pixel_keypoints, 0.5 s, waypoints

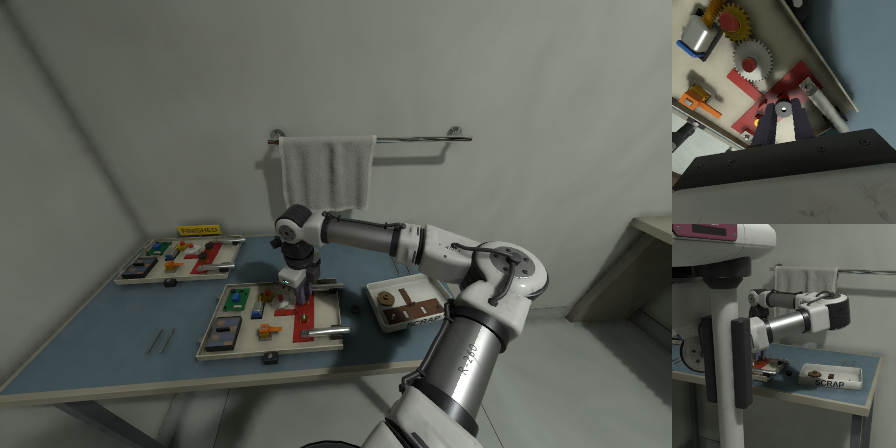R -83 185 587, 1 83 56, 43 -50 75, 22. Base. Camera 519, 0 -83 -56

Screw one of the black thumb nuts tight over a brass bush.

R463553499461604529474604472 B500500500
